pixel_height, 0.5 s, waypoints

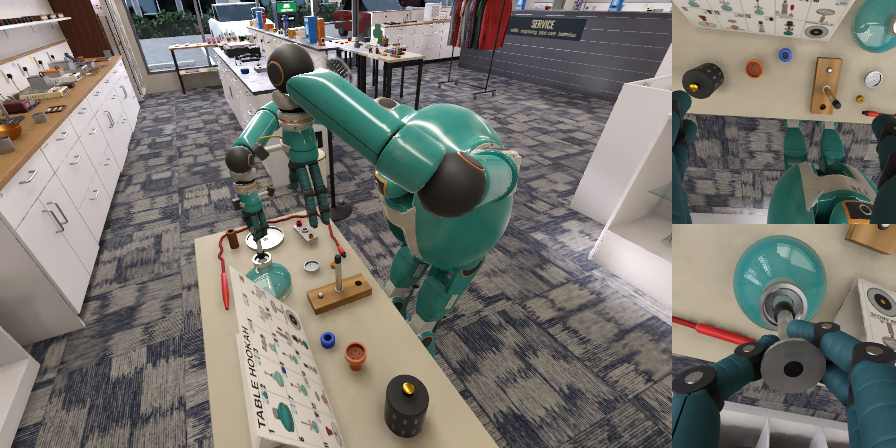R -264 575 771, 1 100 -5, 69 -5 -72, 4, tips 0 -10 145, 12 10 146, -12 12 147. L -73 325 545, 0 100 0, -40 0 92, 126, tips 0 75 145, 12 -74 147, -12 -74 147. Base. Camera 818, -2 58 81, 100 4 0

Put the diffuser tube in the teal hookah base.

R258245198500500500496t500512495i500493497m500488495 L305198494500500500500 B500500500
